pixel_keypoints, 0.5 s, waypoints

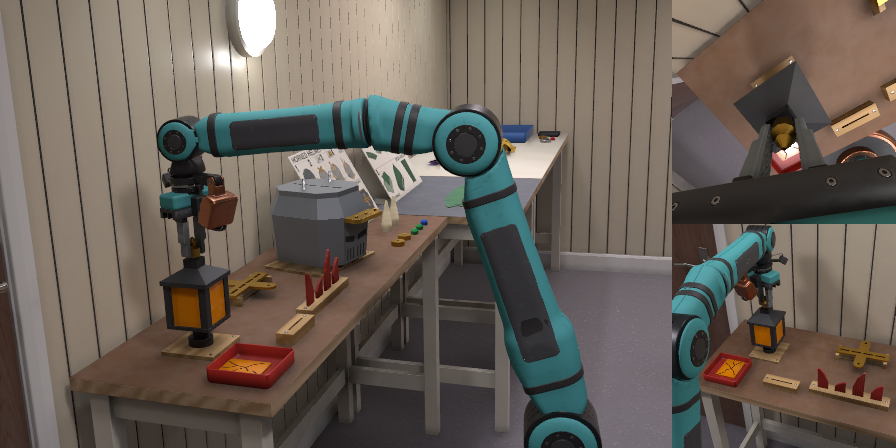R -288 50 1645, 4 97 24, 64 -21 74, 26. Camera 641, -4 -97 -24

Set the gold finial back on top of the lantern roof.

R352451500352538511362537490
